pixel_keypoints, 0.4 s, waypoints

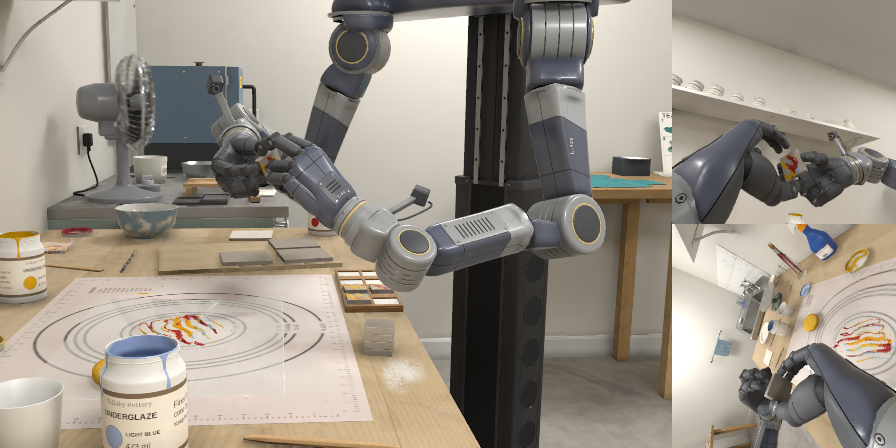R -103 -86 1110, 70 13 -70, -63 57 -53, 33, tips 15 22 124, 23 70 125, 6 71 125, -10 43 56, -22 42 51. L -83 -81 1090, -70 -12 70, 34 81 48, 48, tips 15 -15 124, 23 -78 126, 7 -79 125, -10 -40 66, -21 -39 60. Base. Camera 1206, 0 -99 -17

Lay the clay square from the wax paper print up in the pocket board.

R384402493443401490424422496t501514497i499493499m500494498r500500500l501500500 L500424500450446501432383499t500499500i501500500m500500500r500500500l500499500 B500500500
